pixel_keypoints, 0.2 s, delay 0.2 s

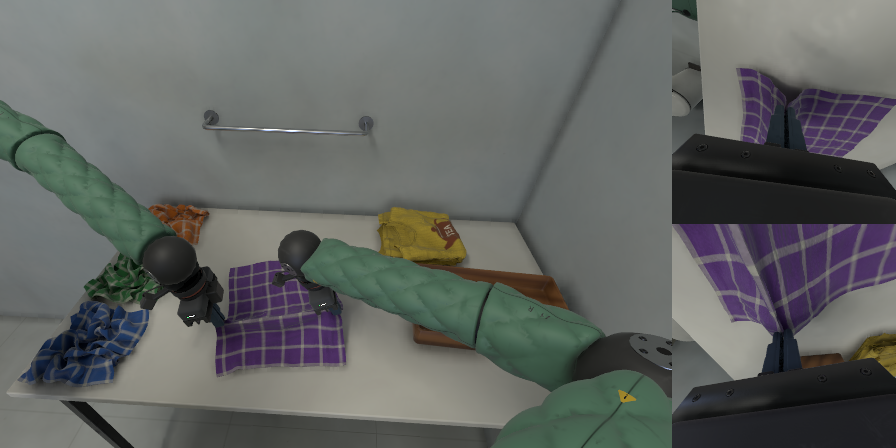R -1 196 786, 32 67 67, -13 -67 73, 2. L -263 214 756, 18 71 68, -12 -67 74, 3. Base. Camera 745, 2 -77 -64

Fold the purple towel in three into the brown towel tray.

R488538431506592446505582440 L354546438382590453381608446 B500500500
